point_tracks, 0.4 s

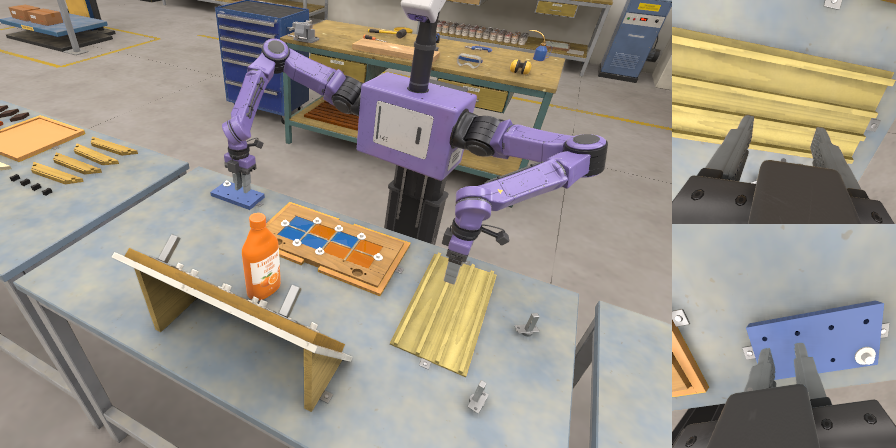R -321 -128 1454, -4 80 60, -89 -30 34, 25. L 310 119 1106, -4 79 61, 46 -53 71, 67. Base. Camera 865, 4 -79 -61
0: (238.5, 154.7, 1.383)
1: (247.1, 187.7, 1.447)
2: (236.5, 184.2, 1.462)
10: (463.5, 232.9, 1.032)
11: (457.3, 258.6, 1.137)
12: (448.8, 278.7, 1.075)
base: (0.000, 0.000, 0.000)

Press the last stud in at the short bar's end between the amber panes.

0: (221.7, 145.2, 1.442)
1: (230.6, 177.3, 1.507)
2: (220.6, 173.8, 1.522)
10: (463.5, 232.9, 1.032)
11: (457.4, 258.7, 1.137)
12: (448.9, 278.8, 1.075)
